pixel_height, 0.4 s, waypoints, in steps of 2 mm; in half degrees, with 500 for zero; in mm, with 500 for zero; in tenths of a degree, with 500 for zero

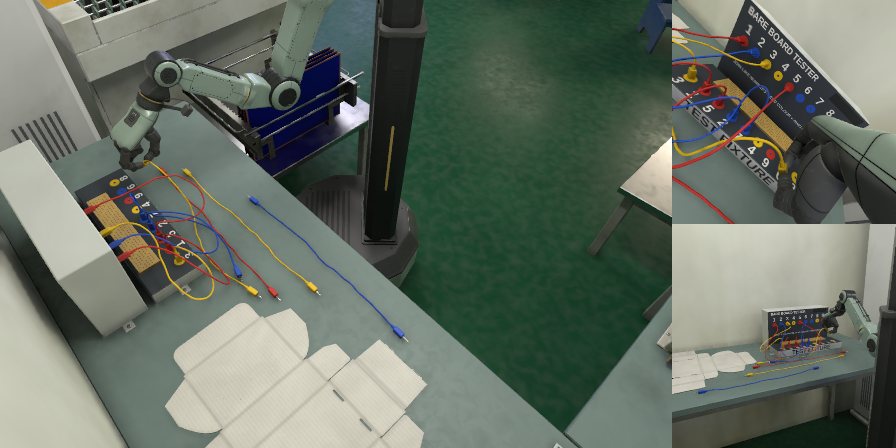R -509 884 922, -10 99 4, -69 -4 -72, 0, tips 20 42 128, 25 68 131, 8 54 76, -13 52 67. Base. Camera 1761, 0 78 63, 100 0 0

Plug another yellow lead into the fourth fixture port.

R140177441465503465500t507527481i506473480m500500501r500499500 B500500500
